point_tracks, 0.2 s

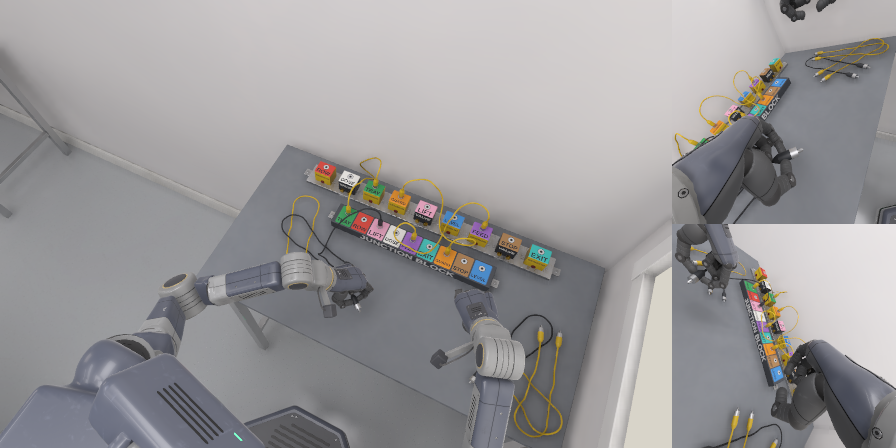R 295 205 1031, 26 34 90, -23 -89 40, 11, tips 17 29 106, 18 65 108, 6 43 74, -10 40 66, -21 39 59. L 47 194 1162, 11 62 78, -90 40 -19, 3, tips 19 -34 106, 19 -58 108, 6 -45 62, -10 -43 56, -22 -42 51. Base. Camera 1236, -3 -49 -87
0: (467.0, 305.4, 0.922)
1: (469.5, 321.6, 1.024)
2: (464.8, 308.4, 1.037)
3: (0.017, 0.029, 0.106)
4: (0.018, 0.065, 0.108)
5: (0.006, 0.043, 0.074)
6: (-0.010, 0.040, 0.066)
7: (-0.021, 0.039, 0.059)
10: (349.6, 274.8, 1.069)
11: (349.6, 302.0, 1.160)
12: (357.7, 298.2, 1.164)
13: (0.019, -0.034, 0.106)
14: (0.019, -0.058, 0.108)
15: (0.006, -0.045, 0.062)
16: (-0.010, -0.043, 0.056)
17: (-0.022, -0.042, 0.051)
base: (0.000, 0.000, 0.000)

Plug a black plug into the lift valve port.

0: (466.8, 306.1, 0.921)
1: (469.3, 322.1, 1.023)
2: (464.6, 309.0, 1.035)
5: (0.006, 0.043, 0.075)
6: (-0.010, 0.041, 0.066)
10: (349.3, 275.3, 1.067)
11: (349.9, 302.2, 1.159)
12: (357.0, 298.9, 1.162)
13: (0.020, -0.043, 0.102)
14: (0.020, -0.048, 0.103)
16: (-0.011, -0.043, 0.056)
base: (0.014, 0.000, 0.000)
